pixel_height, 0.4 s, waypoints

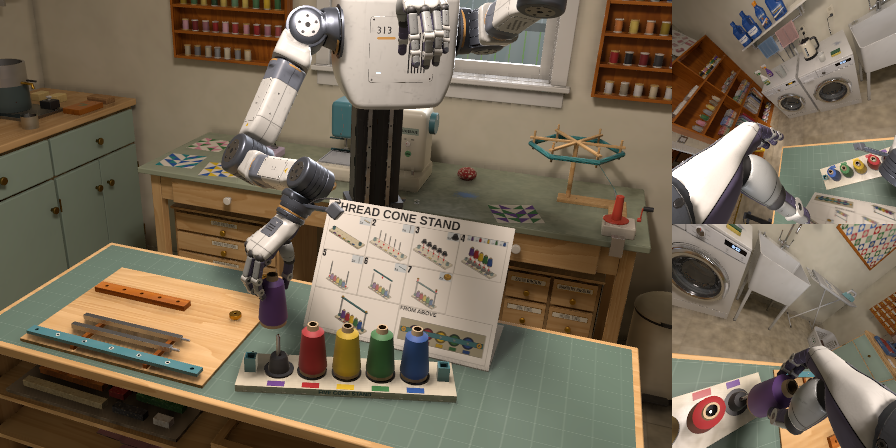R -112 643 1152, 0 100 0, -79 0 -62, 39, tips 15 17 124, 24 72 126, 6 71 125, -10 42 56, -22 42 51. L 135 205 1212, 0 100 0, -16 0 99, 96, tips 15 12 123, 21 -106 124, 4 -106 125, -13 -107 122, -28 -104 102. Base. Camera 840, 1 40 92, 100 -2 0

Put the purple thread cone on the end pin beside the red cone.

R276297184500497500485t501518496i499491499m500492497r500500500l501500500 L409053635 B500500500
